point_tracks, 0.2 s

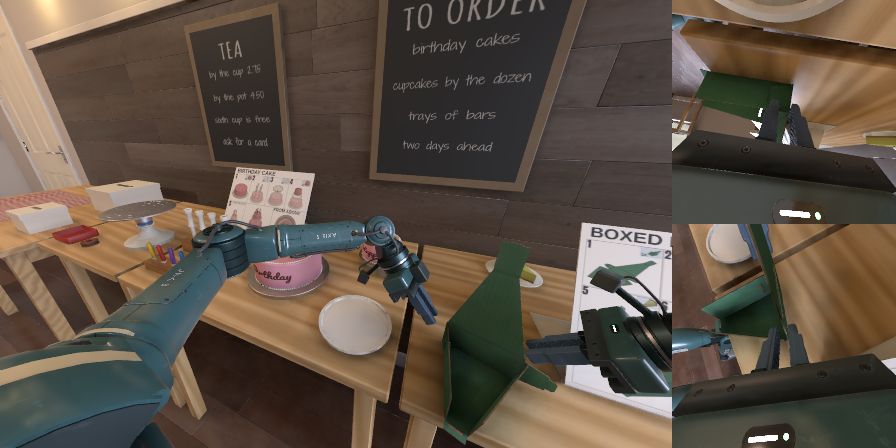R 339 214 378, -53 48 70, 64 -31 70, 14. L 198 191 473, 54 84 -1, 51 -32 79, 16. Base. Head 32 23. Camera 431, 0 -92 -39
0: (641.7, 342.6, 0.293)
1: (535.6, 357.3, 0.366)
2: (536.0, 343.2, 0.389)
10: (397.9, 265.4, 0.474)
11: (430.1, 308.0, 0.488)
12: (427.1, 318.9, 0.459)
base: (0.000, 0.000, 0.000)
head: (0.555, 0.400)

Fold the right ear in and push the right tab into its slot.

0: (684.8, 352.8, 0.265)
1: (563.4, 368.4, 0.340)
2: (564.1, 353.6, 0.362)
10: (405.1, 254.7, 0.484)
11: (439.8, 299.0, 0.483)
12: (435.1, 308.4, 0.457)
